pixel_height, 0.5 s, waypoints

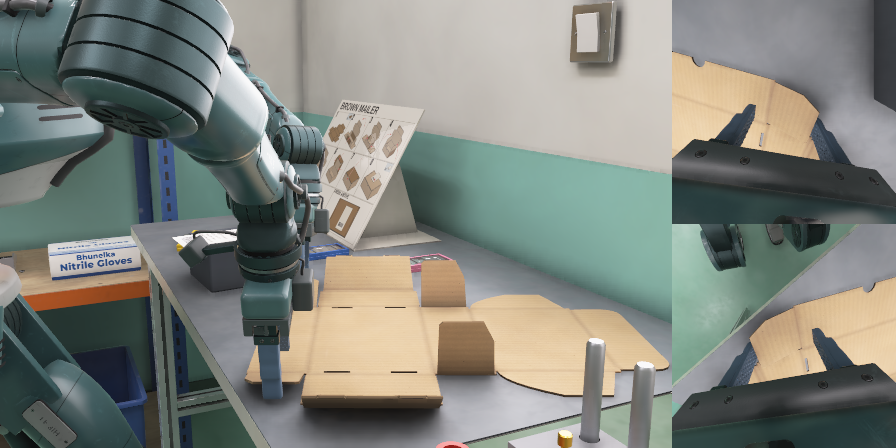R -71 329 748, 1 98 22, 3 -22 98, 76. L -59 328 1035, 0 98 -20, 4 20 98, 77. Base. Camera 358, 0 22 97, 100 1 0

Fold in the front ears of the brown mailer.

R277330056506500500498 L297271056495501500499 B500500500
